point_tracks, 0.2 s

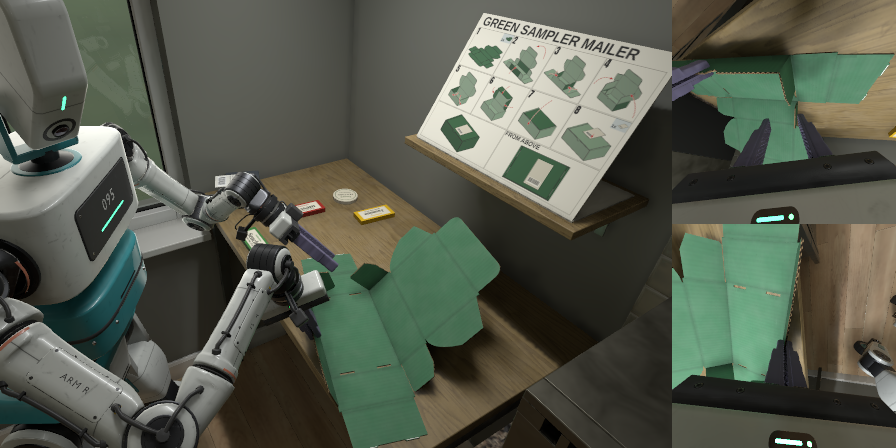R -48 227 946, 25 63 74, -93 38 -1, 3. L -15 85 1049, 73 62 29, -14 -28 95, 51. Base. Camera 775, 2 -83 -56
0: (294.3, 302.3, 0.858)
1: (317.3, 328.5, 0.946)
2: (307.4, 332.5, 0.946)
10: (289.9, 227.8, 1.015)
11: (326.9, 254.1, 1.083)
12: (330.7, 265.0, 1.016)
base: (0.000, 0.000, 0.000)

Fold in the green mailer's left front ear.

0: (294.9, 302.6, 0.858)
1: (316.7, 329.2, 0.947)
2: (307.9, 332.7, 0.946)
10: (285.2, 237.7, 1.004)
11: (327.6, 250.8, 1.079)
12: (332.7, 265.9, 1.017)
